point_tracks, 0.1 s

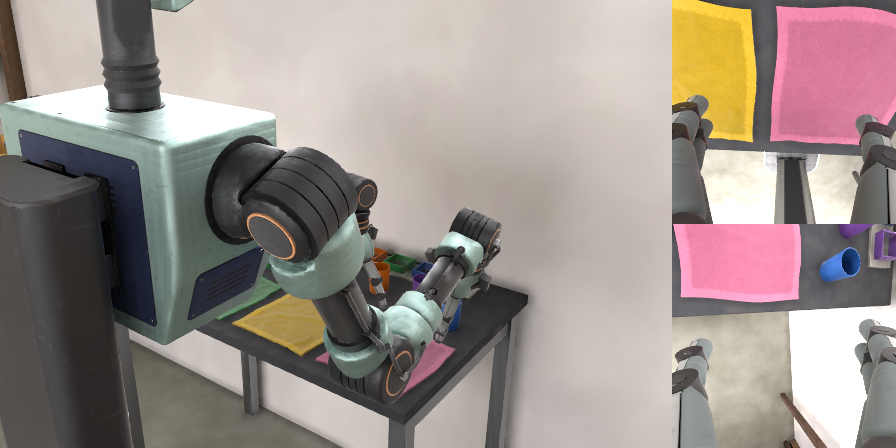R 238 162 1335, 2 63 78, 55 -66 51, 126, tips 0 -75 146, 12 74 147, -12 74 147. L 41 149 1512, 1 92 38, 80 23 -56, 126, tips 0 75 145, 12 -74 147, -12 -74 147. Base. Camera 844, -1 -92 -38
0: (465.1, 271.1, 1.242)
1: (439.6, 334.3, 1.298)
2: (474.4, 280.1, 1.373)
3: (0.000, -0.075, 0.146)
4: (0.012, 0.074, 0.147)
5: (-0.012, 0.074, 0.147)
10: (353.9, 241.0, 1.466)
11: (381.4, 300.6, 1.471)
12: (327.3, 281.8, 1.553)
13: (0.000, 0.075, 0.145)
14: (0.012, -0.074, 0.147)
15: (-0.012, -0.074, 0.147)
base: (0.000, 0.000, 0.000)

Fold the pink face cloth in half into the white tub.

0: (464.6, 281.2, 1.249)
1: (439.3, 343.7, 1.305)
2: (473.9, 289.2, 1.380)
10: (354.1, 240.8, 1.466)
11: (381.5, 300.4, 1.471)
12: (327.4, 281.6, 1.552)
